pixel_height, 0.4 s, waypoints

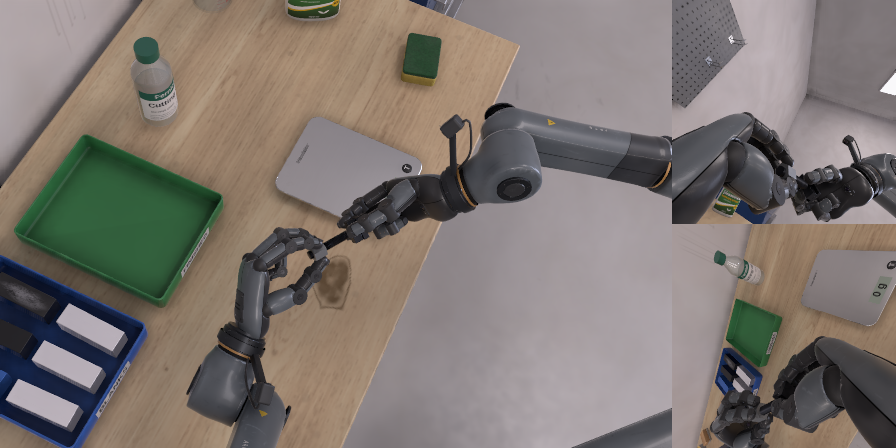R 99 966 474, -82 15 -56, -23 80 55, 7, tips 17 37 123, 25 61 124, 6 60 123, -14 43 57. L 47 971 434, 84 -2 55, 44 63 -64, 12, tips 16 -33 122, 25 -61 124, 6 -62 124, -14 -43 56. Camera 1223, 7 89 44, 100 -8 0

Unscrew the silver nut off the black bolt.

R356229257576499551493t503524490i500487495m500490495r500500500 L314254253429500454488t504478491i499512496m500512494r500500500
